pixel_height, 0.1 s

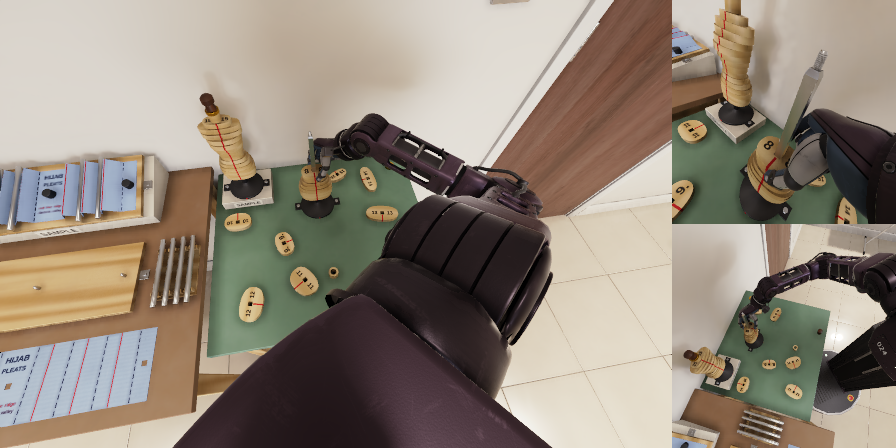R -54 526 450, -38 91 -19, -44 1 90, 25, tips 13 13 104, 13 64 105, 5 37 53, -8 36 47, -19 35 42. Base. Head -49 61. Camera 680, 0 87 49, 100 0 0

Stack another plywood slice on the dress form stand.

R314169154500500500486t499500500i500499500m500500500r500500500l500500500 B500500500 E501500
